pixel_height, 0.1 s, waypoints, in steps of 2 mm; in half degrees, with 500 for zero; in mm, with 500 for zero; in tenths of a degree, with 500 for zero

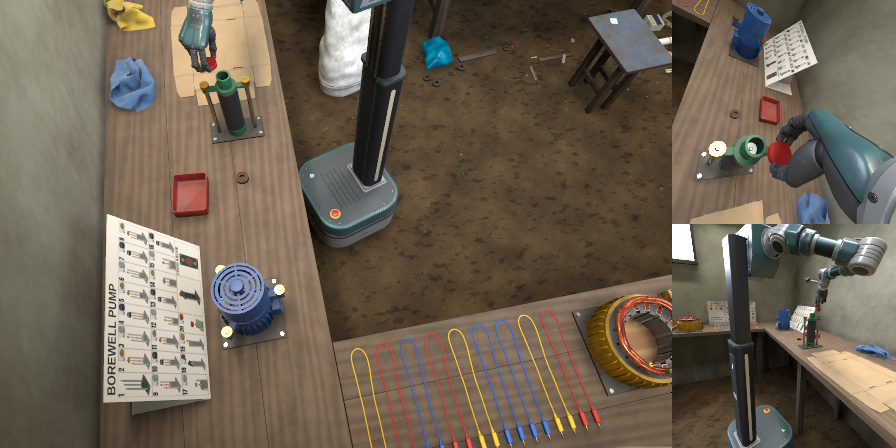R -322 947 941, 1 100 0, -30 0 -95, 33, tips 15 21 124, 24 68 125, 6 70 125, -10 43 56, -22 42 51. Base. Camera 2036, 2 90 43, 100 -3 0

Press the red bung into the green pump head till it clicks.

R209061545500500500486t503524494i498488497m499488496r500500500l500500500 B500500500
